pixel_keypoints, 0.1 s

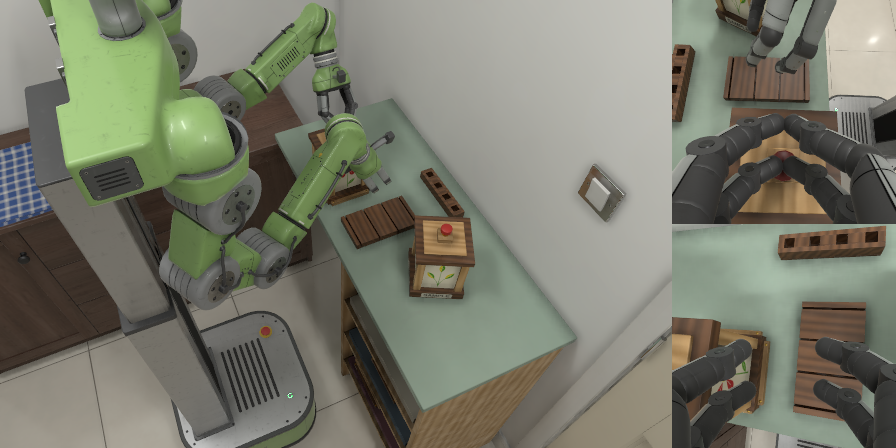R 92 -130 1362, 29 20 94, 50 80 -33, 47, tips 18 -31 147, 18 31 146, -18 31 146, -18 -31 146. L 14 -255 1390, 24 91 33, -91 33 -24, 0, tips 18 7 147, 18 -7 148, -18 -8 147, -18 7 147. Base. Camera 1188, -1 -60 -80

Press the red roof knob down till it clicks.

R524399500527404501543439499m500500500r500500500 L493283503t500495498i500509496m500507497r500493497 B500500500
